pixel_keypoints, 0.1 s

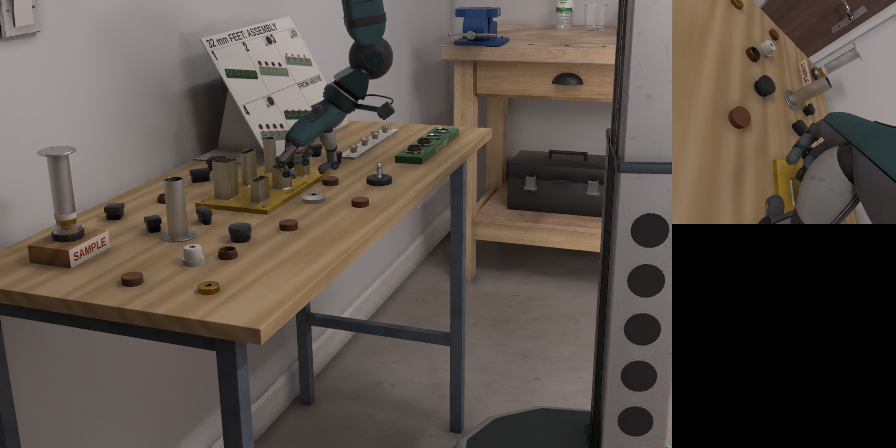R -50 -82 1639, -7 85 52, -90 17 -40, 25, tips 16 19 106, 16 75 108, 6 44 74. Base. Camera 504, -4 -95 -32

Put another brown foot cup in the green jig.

R464346474469435479444443473t500500500i500500500m500500499
